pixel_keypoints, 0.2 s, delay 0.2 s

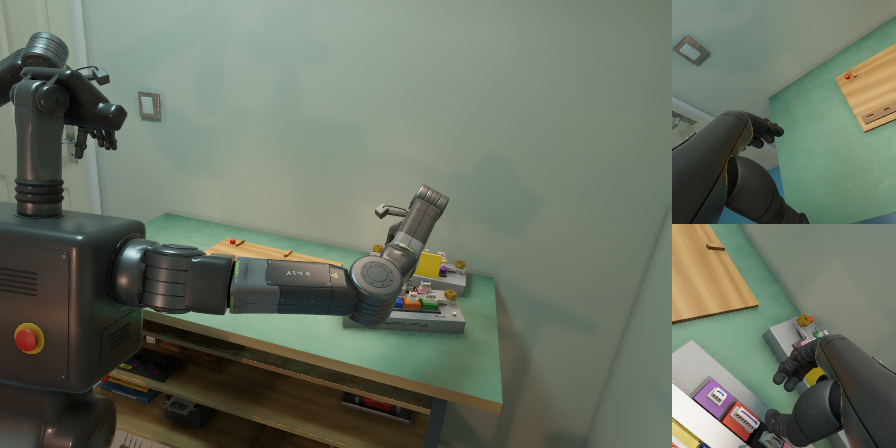R 153 97 1162, -9 93 36, -20 -37 91, 27, tips 15 26 124, 23 67 125, 6 68 125, -10 41 66, -22 39 59. L -549 -171 1031, -9 94 34, -14 32 -94, 96, tips 15 12 123, 21 -106 124, 4 -106 125, -13 -107 122, -28 -104 102. Base. Camera 598, 9 -94 -34

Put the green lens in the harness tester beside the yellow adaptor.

R514482524513550528506541519t500501500i500500500m500500500r500499500l500500500 L256307500 B500500500
